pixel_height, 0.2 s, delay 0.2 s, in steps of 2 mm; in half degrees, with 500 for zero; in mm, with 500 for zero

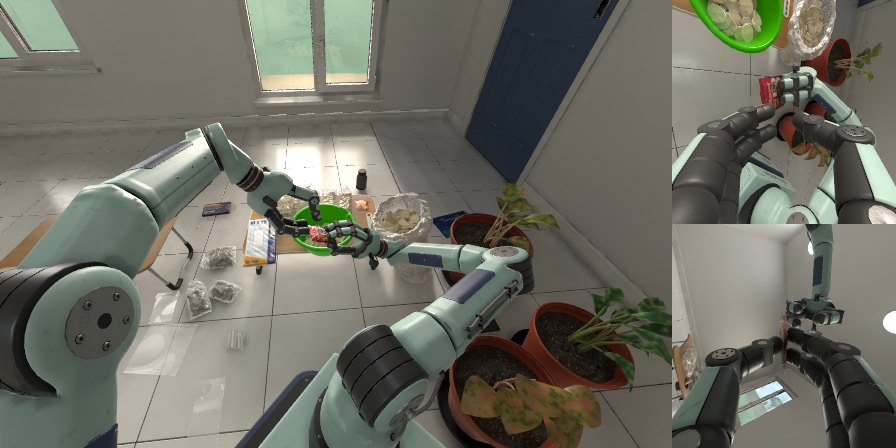R -17 566 541, -82 -53 -22, 51 -85 14, 0, tips 0 -12 176, 15 11 178, -15 11 177. L -72 469 503, 58 80 16, 77 -60 20, 20, tips 0 22 176, 15 -21 178, -15 -21 178. Camera 1098, 0 69 72, 100 0 0

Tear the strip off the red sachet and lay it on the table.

R329235266500500500499t500523488i500482492m500482492 L300226298508500467501t500500500i500500500m500500500
